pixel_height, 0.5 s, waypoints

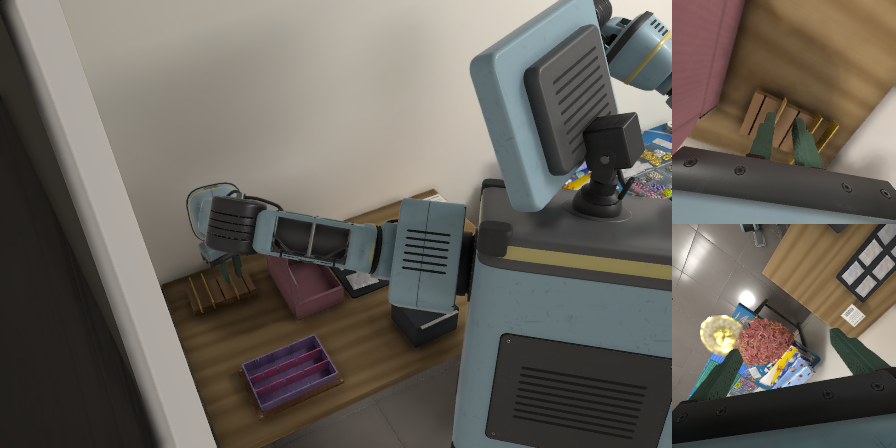R 465 618 1100, 0 100 0, -97 0 24, 110. L -309 978 1010, 1 100 0, -79 0 -62, 22. Base. Camera 1075, -3 63 77, 100 5 0

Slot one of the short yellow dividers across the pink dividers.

R565112457 L227267082500524501500 B500500500
